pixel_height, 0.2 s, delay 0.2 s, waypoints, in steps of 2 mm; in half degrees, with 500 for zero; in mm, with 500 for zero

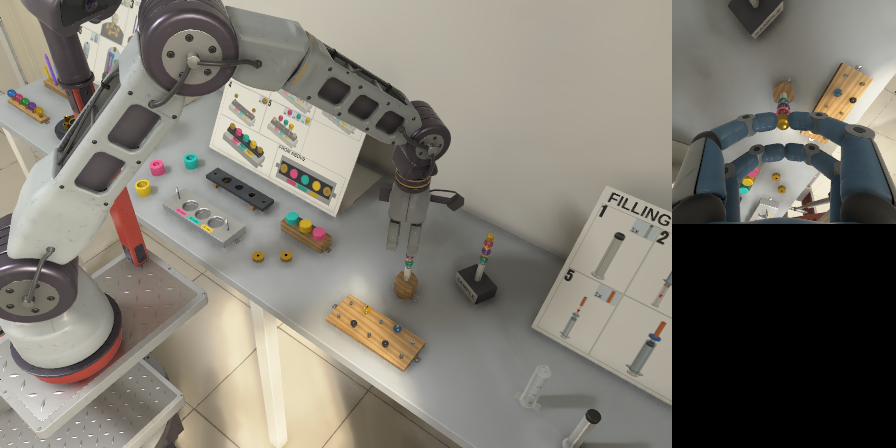R 141 758 713, 0 100 0, -21 0 -98, 8, tips 18 -13 130, 18 11 131, -18 7 128, -18 -7 128. Camera 1697, 1 71 71, 100 -2 0

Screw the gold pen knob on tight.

R405238470500585500492t500504497i500493496m500499499r500501499
